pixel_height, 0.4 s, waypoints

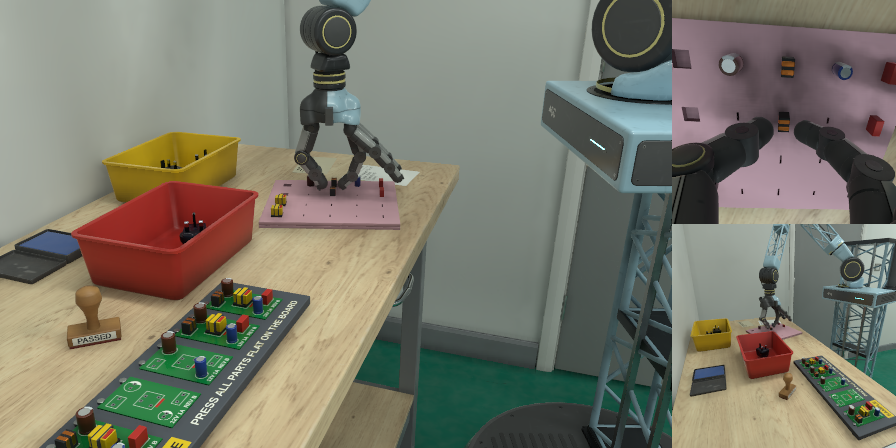R -8 384 1144, 3 100 0, 100 -3 -3, 18, tips 0 -22 176, 30 124 158, 0 20 178, -30 124 157. Camera 431, 0 39 92, 100 0 0

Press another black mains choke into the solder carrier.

R332181038500501500501t500500500i500500500m500501500r500500500
